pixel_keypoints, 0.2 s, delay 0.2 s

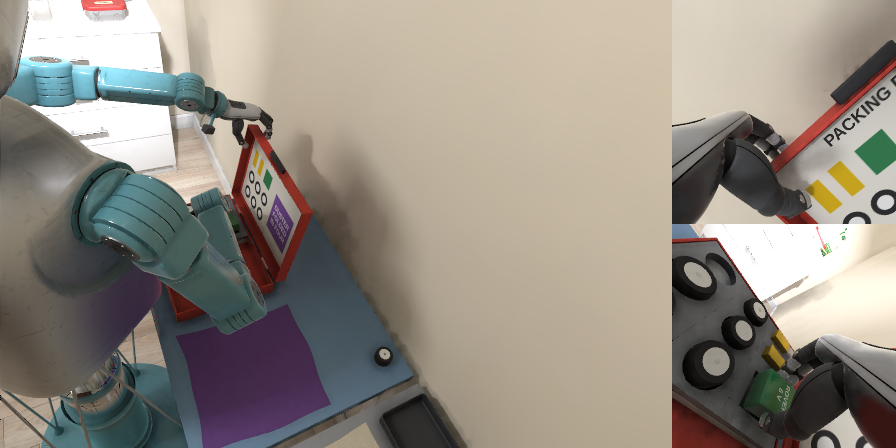R -313 -6 1216, 15 57 81, -33 -75 58, 43, tips 14 18 124, 22 74 125, 4 77 125. L -218 -231 1171, 12 57 82, -88 44 -18, 50, tips 15 -14 125, 21 -79 125, 4 -80 125. Base. Camera 986, 16 -68 -72

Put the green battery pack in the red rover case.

R372459504389508507386489500t501511498i500493499m500495499 L407320500409379500430365499t500500500i500500500m500500500 B500500500
